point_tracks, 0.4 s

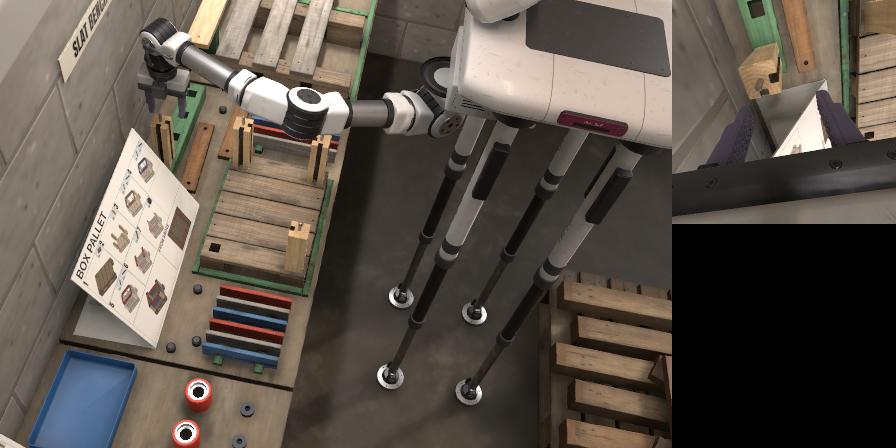R -409 -277 1771, -11 58 81, 98 20 -1, 64. Base. Camera 1583, 12 -57 -81
0: (162.0, 71.5, 1.674)
1: (149.2, 105.1, 1.771)
2: (183.0, 112.0, 1.770)
base: (0.000, 0.000, 0.000)

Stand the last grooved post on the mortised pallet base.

0: (154.1, 67.2, 1.688)
1: (141.3, 100.7, 1.785)
2: (174.9, 107.8, 1.785)
